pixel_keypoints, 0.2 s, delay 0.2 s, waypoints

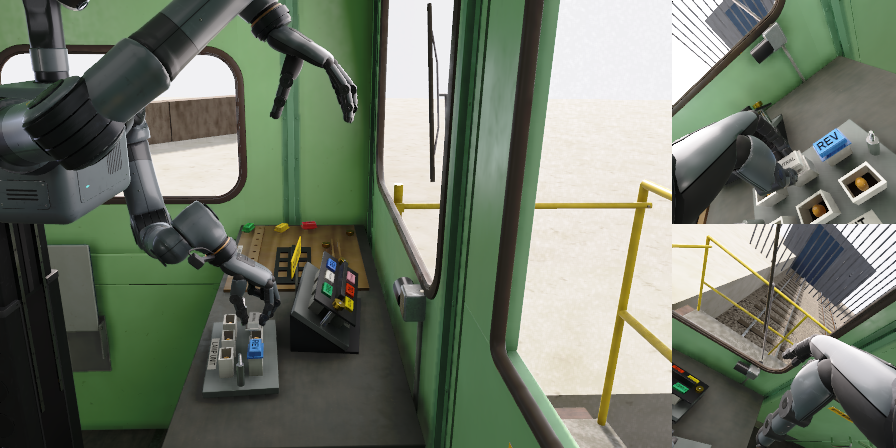R -39 -183 937, -1 95 31, 100 3 -5, 96, tips 17 -13 122, 29 106 123, 6 107 125, -18 107 121. L -163 187 1160, -2 95 31, -99 2 -12, 17, tips 17 -28 124, 25 -61 125, 6 -63 125, -14 -43 57. Base. Camera 639, 1 -95 -31

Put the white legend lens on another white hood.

R475216500 L417557502413640503425639502t502482495i499512496m500507497r500500500 B500500500
